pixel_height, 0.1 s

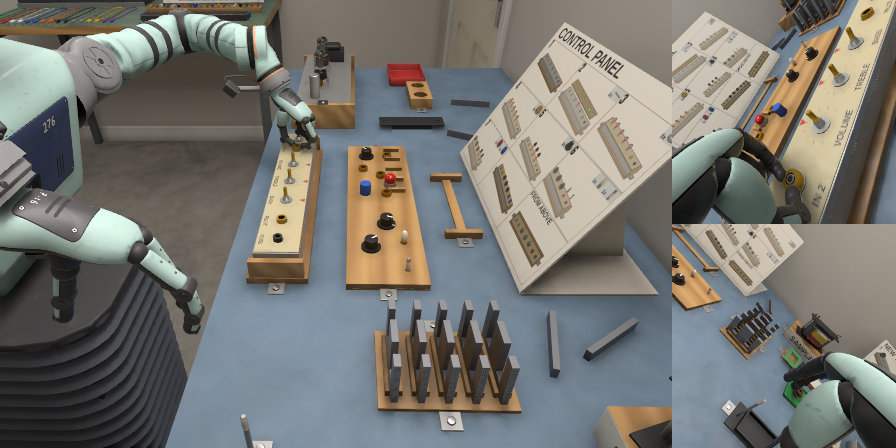R -162 261 248, -1 100 0, 100 1 -1, 81, tips 13 -10 103, 18 89 104, 3 90 105. L -78 418 830, 0 100 -1, -88 0 47, 4, tips 18 -28 90, 15 -51 92, 5 -38 53. Base. Camera 457, -1 59 81, 100 1 0

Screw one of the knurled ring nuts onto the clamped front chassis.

R126312196500500500500 L297148038500519500496t498485492i503516490m500500500 B500500500
